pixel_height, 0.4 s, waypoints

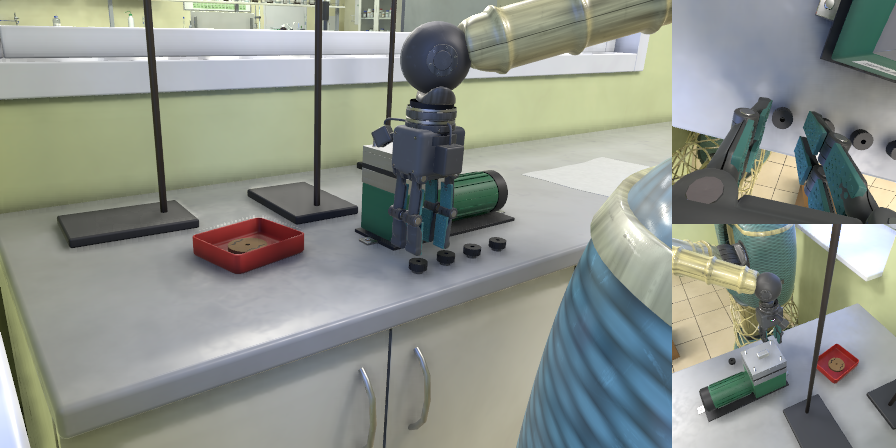R 121 265 738, -1 100 1, 83 0 56, 37. Camera 320, 1 32 95, 100 -2 0

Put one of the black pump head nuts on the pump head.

R419250030
